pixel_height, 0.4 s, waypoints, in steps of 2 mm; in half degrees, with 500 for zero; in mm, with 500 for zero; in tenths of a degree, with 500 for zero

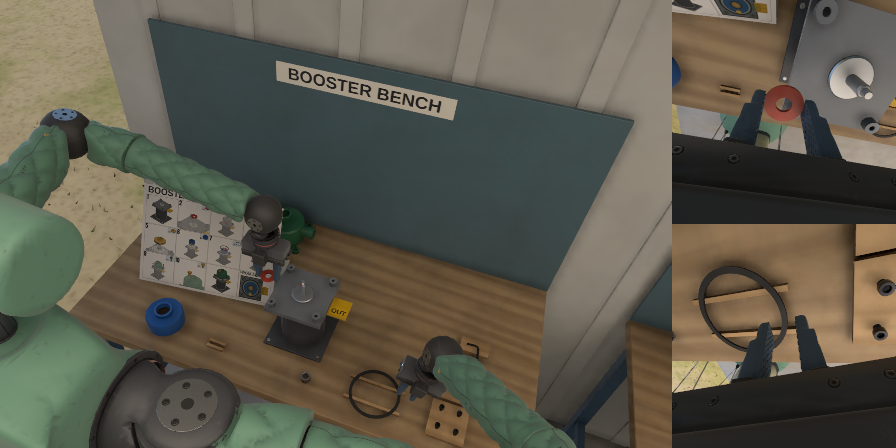R 223 1192 628, -24 97 9, 91 26 -33, 24. L -134 1022 859, 0 100 0, 94 0 -35, 39. Base. Camera 1997, 3 70 71, 100 -4 0

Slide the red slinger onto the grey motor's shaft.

R406392402500500500499 L299272491500499500490 B500500500
